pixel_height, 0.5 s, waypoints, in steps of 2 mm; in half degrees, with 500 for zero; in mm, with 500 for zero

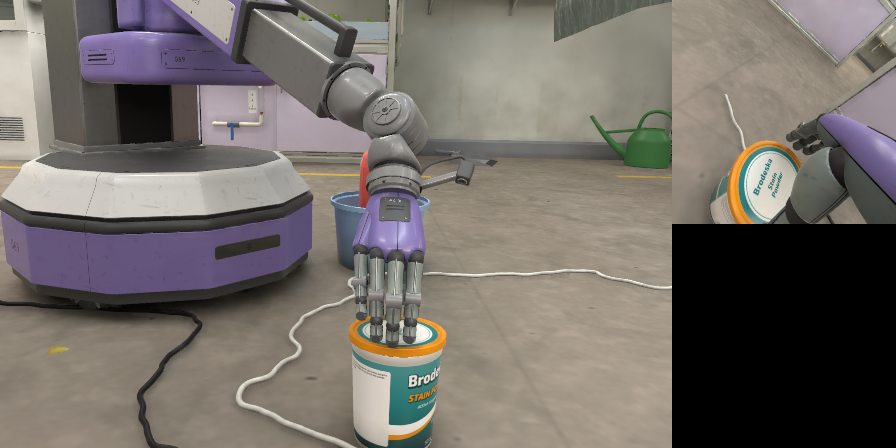R 79 250 612, 0 100 0, -10 0 -99, 93, tips 15 -12 121, 21 106 118, 4 106 122, -12 107 118, -29 103 98. Camera 402, 0 23 97, 100 -2 0

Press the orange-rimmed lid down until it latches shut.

R402315075500500500488t500512501i500489504m500489501r500489501l501492504
